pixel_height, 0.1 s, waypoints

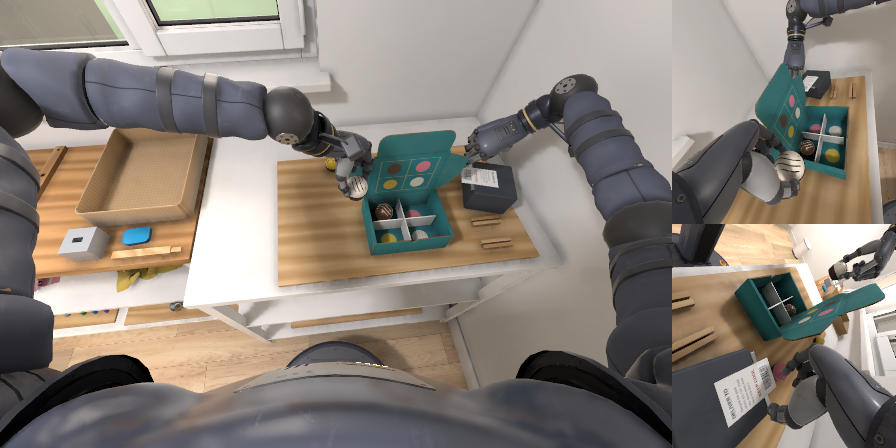R 372 513 502, 0 94 33, -94 11 -31, 28, tips 15 17 124, 15 77 126, 6 43 74, -10 41 66, -21 39 60. L 43 421 352, 15 98 -14, -68 0 -74, 26, tips 15 -17 124, 15 -72 126, 6 -44 68, -10 -41 61, -22 -40 55. Base. Camera 639, 0 86 51, 100 0 0

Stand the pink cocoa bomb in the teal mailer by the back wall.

R456154118498509498501t500500500i500500500m500500499r500500500l500500500 L380192208500502499485t500495500i500506499m500500500r500501501l501501501 B500500500
